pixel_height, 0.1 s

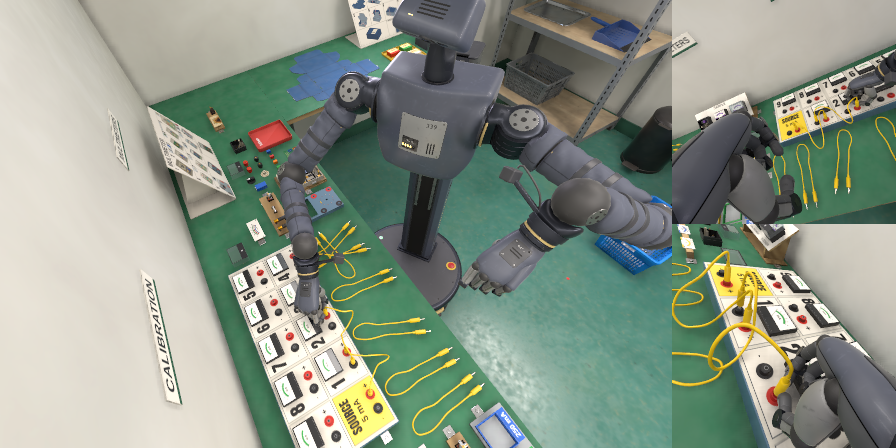R -118 921 346, 26 96 -13, -28 -5 -96, 0, tips 15 35 106, 19 56 107, 7 45 62, -10 43 56, -22 42 51. L 219 602 298, -13 98 16, 79 0 62, 13, tips 17 -27 106, 17 -67 108, 7 -43 74, -10 -40 66, -21 -39 60. Base. Camera 975, -7 81 59, 100 9 0

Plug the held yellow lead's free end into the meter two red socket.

R325314052500500500499t500499500i500501500m500499501r500500500l501499500 L473273373500500500501t500501500i500500500m500500500r500500500l500500500 B500500500
